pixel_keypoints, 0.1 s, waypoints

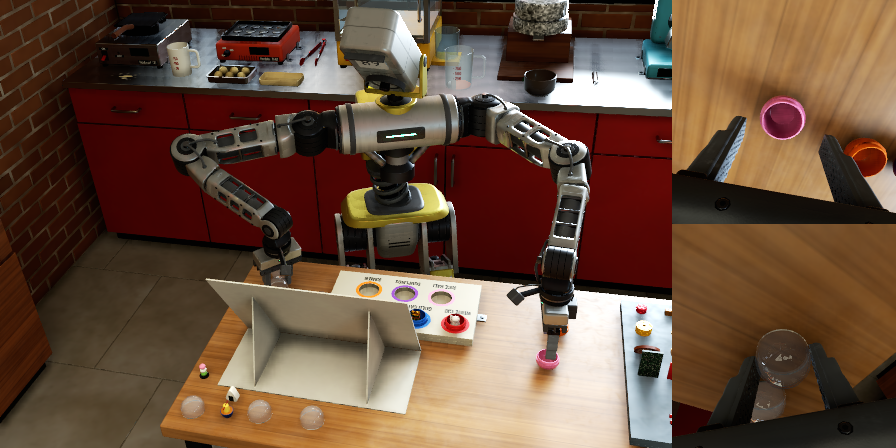R -148 149 1918, -4 72 69, -86 33 -39, 47. L 458 251 1616, 7 83 55, 17 -56 82, 68. Base. Camera 2034, -7 -83 -55

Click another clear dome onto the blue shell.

R443519488453564487433576489 L716607501710652500712694500 B500500500
